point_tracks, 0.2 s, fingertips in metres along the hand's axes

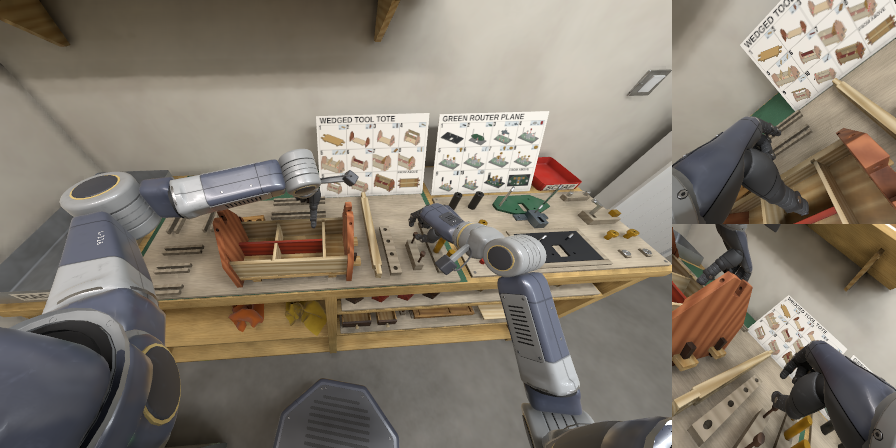R 213 16 602, -16 29 94, -39 -90 20, 11, tips 15 29 124, 15 66 125, 7 43 74, -10 40 66, -21 39 59. L -66 -45 647, -2 66 75, 8 75 -65, 72, tips 15 12 123, 15 -106 124, 6 -44 74, -10 -41 66, -21 -39 60. Base. Head 9 49. Camera 621, 0 -66 -75
0: (442.1, 214.6, 0.488)
1: (417.4, 234.3, 0.598)
2: (412.0, 223.8, 0.605)
3 thumb: (0.015, 0.029, 0.124)
4 index: (0.015, 0.066, 0.125)
5 middle: (0.007, 0.043, 0.074)
6 ring: (-0.010, 0.040, 0.066)
7 little: (-0.021, 0.039, 0.059)
10: (309.5, 173.1, 0.556)
11: (312.3, 219.3, 0.617)
12: (311.8, 196.7, 0.677)
13 thumb: (0.015, 0.012, 0.123)
14 index: (0.015, -0.106, 0.124)
15 middle: (0.006, -0.044, 0.074)
16 ring: (-0.010, -0.041, 0.066)
17 little: (-0.021, -0.039, 0.060)
base: (0.000, 0.000, 0.000)
head: (0.151, 0.850)

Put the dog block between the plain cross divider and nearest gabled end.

0: (442.1, 214.6, 0.488)
1: (417.4, 234.3, 0.598)
2: (411.9, 223.8, 0.605)
3 thumb: (0.015, 0.028, 0.124)
4 index: (0.014, 0.066, 0.125)
10: (306.6, 171.7, 0.556)
11: (309.3, 215.6, 0.622)
12: (310.3, 197.8, 0.670)
13 thumb: (0.015, -0.004, 0.124)
14 index: (0.015, -0.094, 0.125)
